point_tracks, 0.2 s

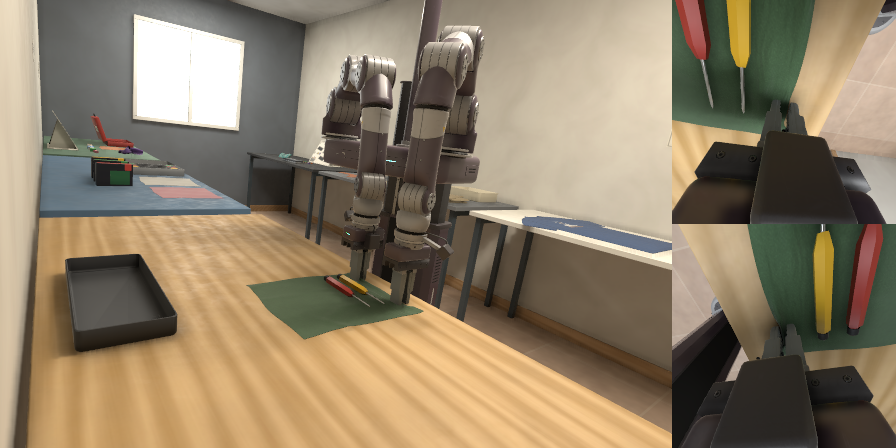R 55 126 998, -12 97 21, -82 2 -58, 10. L 142 163 883, -12 97 21, 82 -2 58, 12. Base. Camera 1145, 12 -97 -22
0: (363.5, 227.0, 0.973)
1: (361.8, 272.8, 1.006)
2: (352.4, 274.0, 0.989)
10: (407.7, 244.5, 0.858)
11: (404.3, 295.4, 0.892)
12: (393.7, 297.3, 0.874)
base: (0.000, 0.000, 0.000)

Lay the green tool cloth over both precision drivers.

0: (362.1, 227.4, 0.970)
1: (359.7, 273.4, 1.002)
2: (351.9, 274.4, 0.988)
10: (406.3, 245.5, 0.855)
11: (401.9, 296.7, 0.888)
12: (393.2, 298.3, 0.873)
